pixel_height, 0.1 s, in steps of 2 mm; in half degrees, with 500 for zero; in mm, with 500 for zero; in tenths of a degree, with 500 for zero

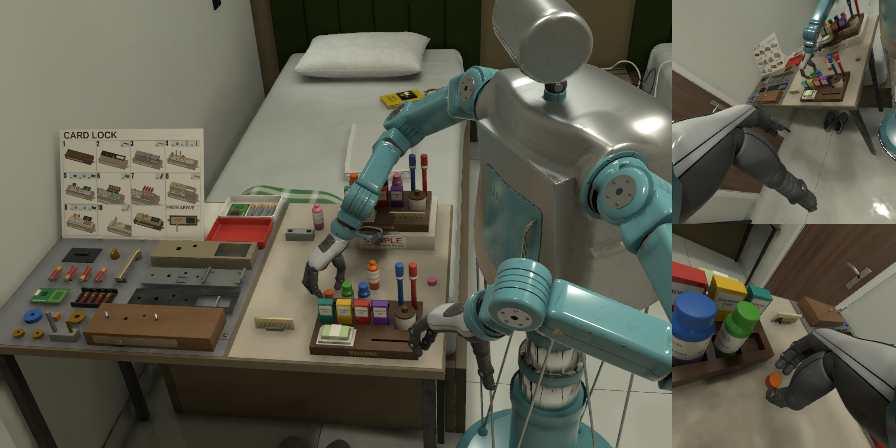R -111 1029 1273, 0 100 1, -91 0 -41, 31, tips 15 24 124, 23 70 126, 6 70 126. L 107 753 737, -1 100 0, 72 1 -69, 96, tips 15 12 123, 21 -106 124, 4 -106 125. Base. Camera 1854, -5 55 83, 100 9 0

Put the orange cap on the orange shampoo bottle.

R327290409500500500489t500506500i500494499m500495499 L453362551
